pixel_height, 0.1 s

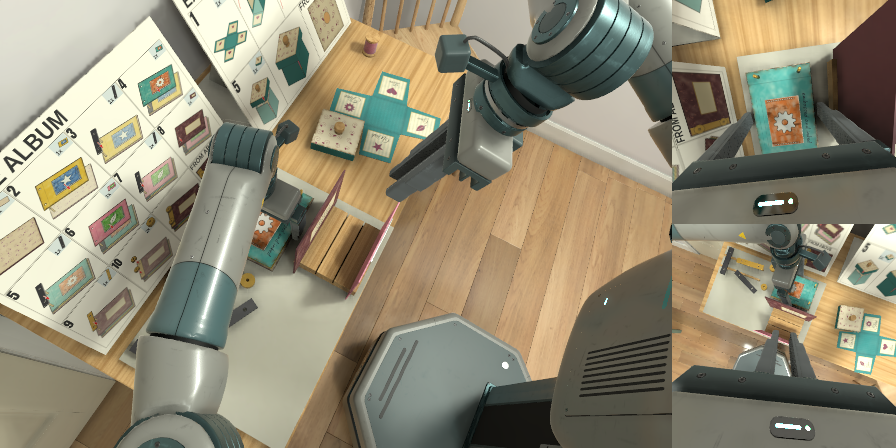R 146 465 283, -34 94 2, 23 7 97, 20. L -36 703 337, 7 98 16, 90 0 -43, 120. Base. Camera 732, 12 90 42, 99 -13 0

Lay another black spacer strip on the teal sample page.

R399181266 L264213038500500500500 B500500500
